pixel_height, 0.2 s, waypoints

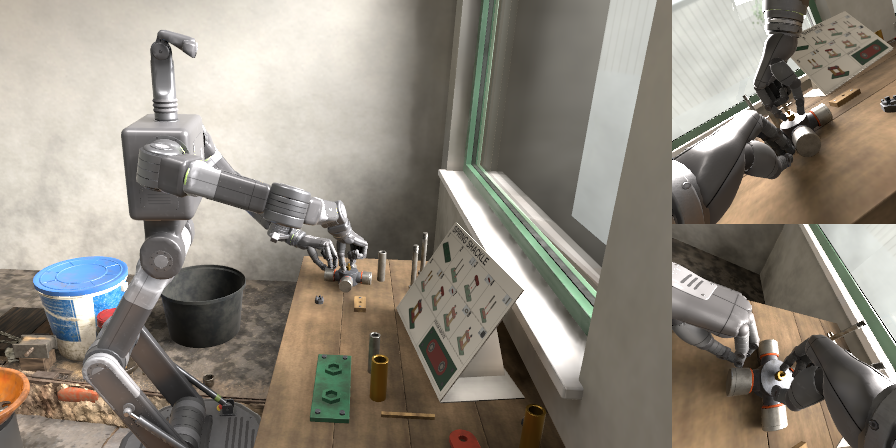R 56 678 1550, 0 100 -2, 63 2 78, 13, tips 15 27 124, 16 66 125, 6 43 73, -10 40 65, -21 39 59. L 0 715 1601, 46 83 -32, -83 53 19, 0, tips 14 -40 123, 23 -49 125, 6 -49 125, -10 -41 60, -21 -40 54. Base. Camera 739, 1 33 94, 100 -3 0

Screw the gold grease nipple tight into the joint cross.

R348264062501468500500t500500500i500500500m500500501r500500500l500500500 L329269024500500500500t500497499i500502499m500501500r500500500l500500500 B500500500
